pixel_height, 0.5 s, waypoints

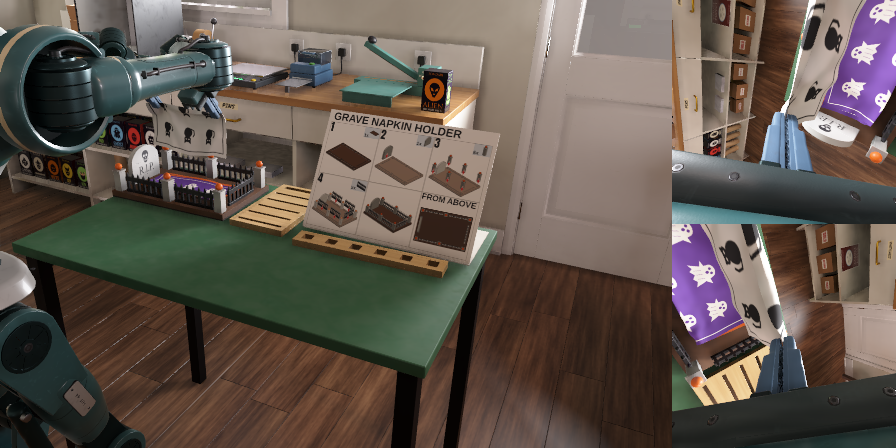R -298 390 1499, 26 80 54, 34 -60 72, 2. L -470 387 1578, 26 79 56, -34 61 -71, 2. Base. Camera 634, 1 42 91, 100 -2 0

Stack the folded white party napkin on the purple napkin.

R224124202507500496498 L166113205507500496499 B500500500
